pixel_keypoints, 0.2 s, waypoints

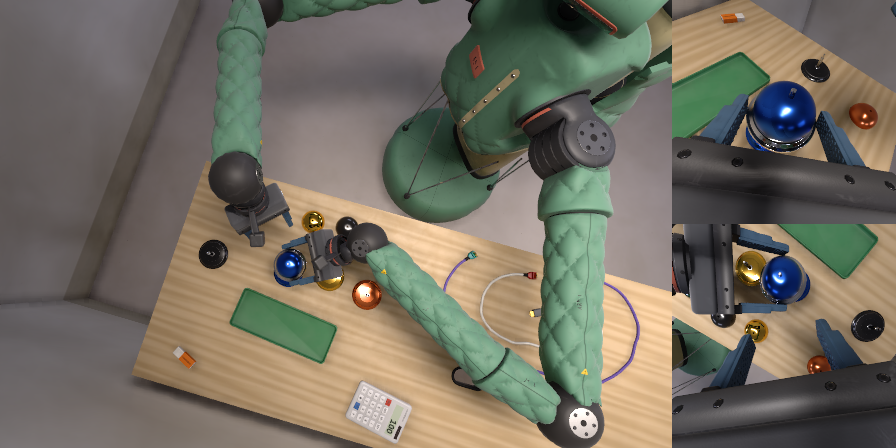R -140 11 824, 14 43 89, -89 45 -8, 70. L -106 97 909, -83 27 49, -23 -96 14, 78. Camera 1037, 1 -15 -99

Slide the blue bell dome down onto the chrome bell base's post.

R405432498453458496400499493 L492552499447550496458602498
